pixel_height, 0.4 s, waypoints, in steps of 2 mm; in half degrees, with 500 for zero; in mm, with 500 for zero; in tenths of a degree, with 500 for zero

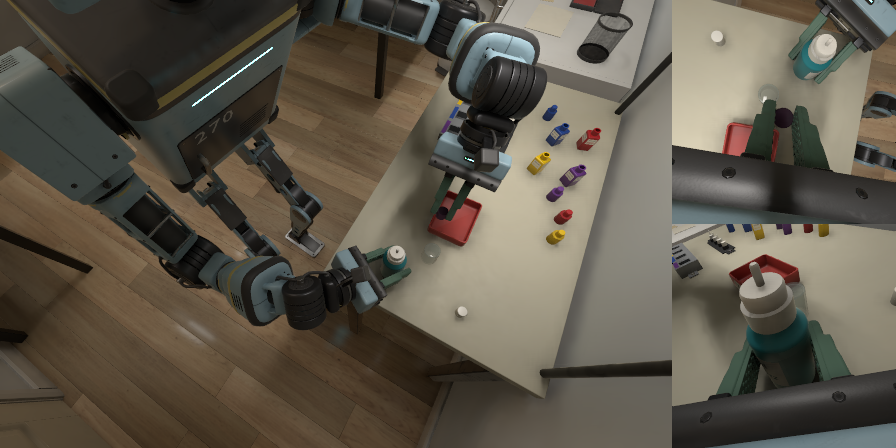R 88 602 216, 83 34 45, 48 0 -88, 45. L 164 494 274, -27 87 -42, -85 -1 52, 17. Base. Camera 1442, -5 89 45, 100 6 0

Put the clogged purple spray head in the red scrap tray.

R394262415499500502489 L457208440501486500492 B500500500
